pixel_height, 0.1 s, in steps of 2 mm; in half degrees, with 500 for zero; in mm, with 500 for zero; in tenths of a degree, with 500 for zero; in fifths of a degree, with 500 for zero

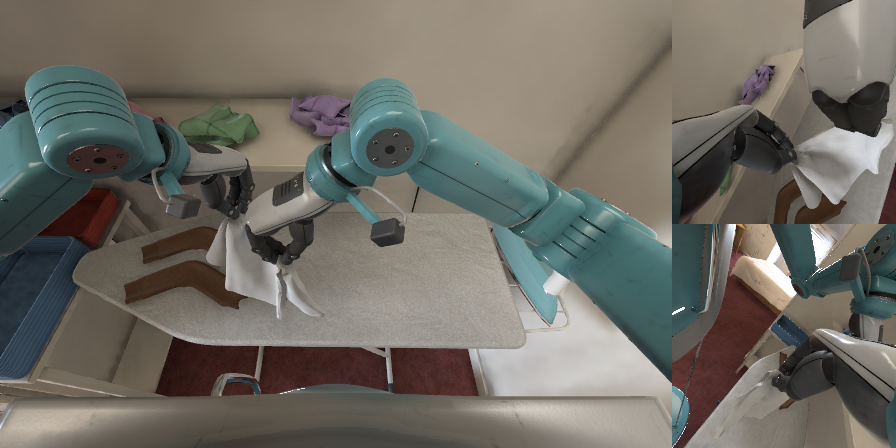R -72 358 201, -7 99 -7, -100 -8 -3, 0, tips 17 43 122, 16 57 125, 5 42 123. L -157 358 282, -7 100 -7, -46 -9 -88, 0, tips 19 -45 122, 21 -58 124, 4 -47 125. Base. Head 0 54. Camera 1577, 0 81 58, 100 0 0

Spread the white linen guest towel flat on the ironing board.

R282256609500500500500t502523488i503481493m500494496 L232209609500500500500t501476488i499514494m501508495 B500500500
